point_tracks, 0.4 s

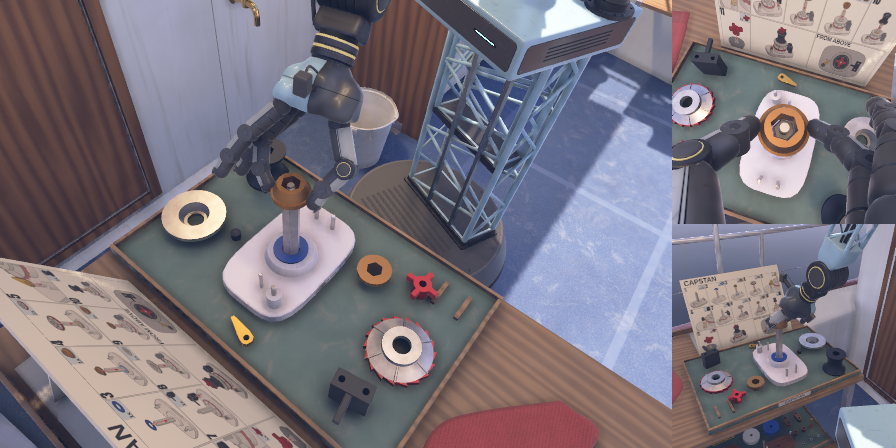R -62 -53 669, -31 92 24, -91 -36 20, 50, tips 0 -38 176, 30 96 176, 0 35 178, -30 95 177. Camera 699, 7 -61 -79
0: (317.2, 102.4, 0.640)
1: (313.5, 194.4, 0.663)
2: (269.6, 177.3, 0.676)
3: (0.000, -0.038, 0.176)
4: (0.030, 0.096, 0.176)
5: (0.000, 0.035, 0.178)
6: (-0.030, 0.095, 0.177)

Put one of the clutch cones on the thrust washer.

0: (317.4, 109.4, 0.650)
1: (309.1, 198.0, 0.674)
2: (274.9, 184.5, 0.685)
3: (0.000, -0.017, 0.170)
5: (0.000, 0.005, 0.168)
6: (-0.030, 0.095, 0.176)
